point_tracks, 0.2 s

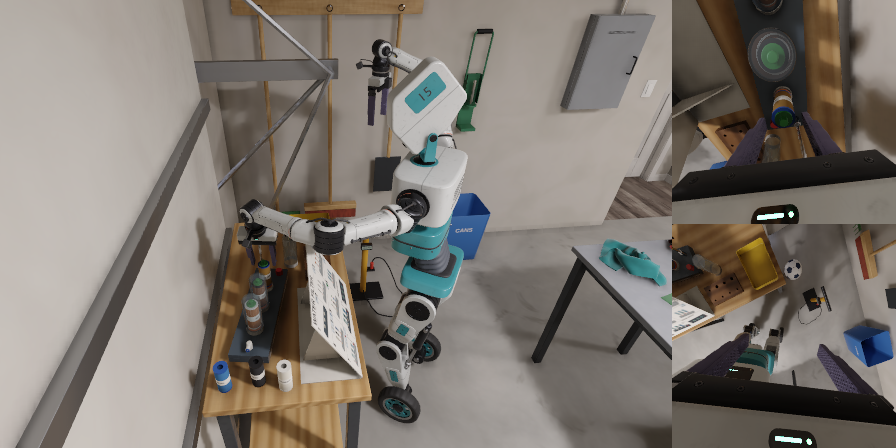R 169 -438 1615, -1 82 57, 45 -51 74, 128. L -264 136 1445, 1 69 73, -100 -2 4, 66. Base. Camera 1105, 1 -82 -57
0: (378.4, 86.0, 1.546)
1: (369.4, 121.7, 1.561)
2: (382.8, 110.5, 1.669)
10: (257.8, 238.7, 1.357)
11: (251.1, 260.0, 1.446)
12: (274.4, 260.6, 1.443)
base: (0.000, 0.000, 0.000)

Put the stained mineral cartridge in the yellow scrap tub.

10: (258.6, 244.9, 1.373)
11: (251.9, 265.5, 1.462)
12: (275.0, 266.1, 1.459)
